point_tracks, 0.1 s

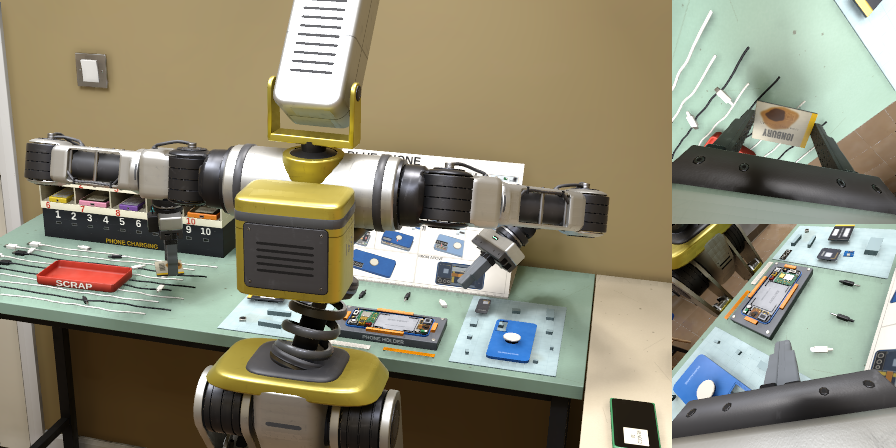R 267 119 2005, -71 70 -5, -38 -32 87, 0. L -354 83 2088, -1 94 33, 24 33 -91, 79. Base. Camera 871, 1 -94 -34
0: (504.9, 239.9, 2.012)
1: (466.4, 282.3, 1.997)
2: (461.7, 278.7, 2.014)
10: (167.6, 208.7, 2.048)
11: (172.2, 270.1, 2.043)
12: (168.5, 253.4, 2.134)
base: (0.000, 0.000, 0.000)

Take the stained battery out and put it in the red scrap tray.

0: (504.9, 240.0, 2.012)
1: (466.4, 282.5, 1.997)
2: (461.7, 278.9, 2.014)
10: (146.5, 206.8, 2.066)
11: (155.7, 266.0, 2.070)
12: (143.9, 252.7, 2.142)
